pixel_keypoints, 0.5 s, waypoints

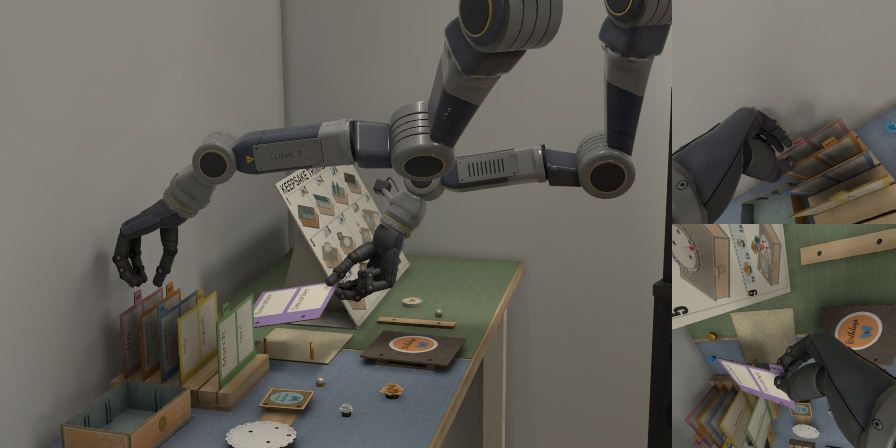R -3 103 1913, -86 41 -30, 26 86 43, 0, tips 15 40 124, 24 53 125, 5 51 125, -10 42 56, -22 42 51. L -291 82 1746, -6 96 26, 96 13 -26, 12, tips 15 -33 124, 21 -61 126, 4 -61 125, -13 -62 122, -27 -64 109. Base. Camera 678, -2 -97 -24

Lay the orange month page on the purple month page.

R562575524502603522504618522t502518493i498492497m500490494r500499501l500500500 L315466500322579500306575500t500500500m500500500r500500500l500500500 B500500500
